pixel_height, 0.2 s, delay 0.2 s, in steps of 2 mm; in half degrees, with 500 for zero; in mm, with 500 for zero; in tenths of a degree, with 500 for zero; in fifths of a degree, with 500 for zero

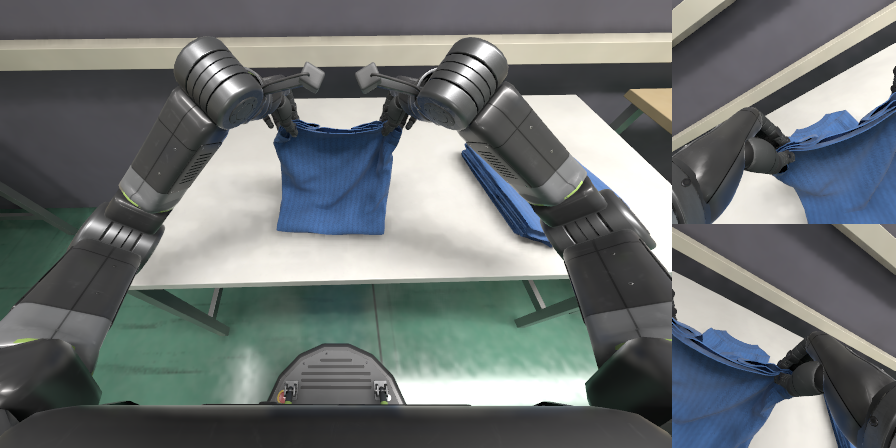R 101 303 437, -16 95 26, 6 -25 97, 0, tips 16 41 124, 23 53 126, 3 49 126, -12 46 122, -27 49 109. L -87 303 441, 17 95 26, 4 25 -97, 0, tips 16 -38 125, 22 -52 126, 3 -51 127, -12 -47 122, -28 -49 109. Base. Head 0 52. Camera 535, 0 83 56, 100 0 0

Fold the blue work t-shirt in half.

R385126116500500500500t506541475i495472486m502486492r500501500l500500500 L292125116500500500500t506455474i496527487m502515491r500500500l500500500 B500500500 E500500
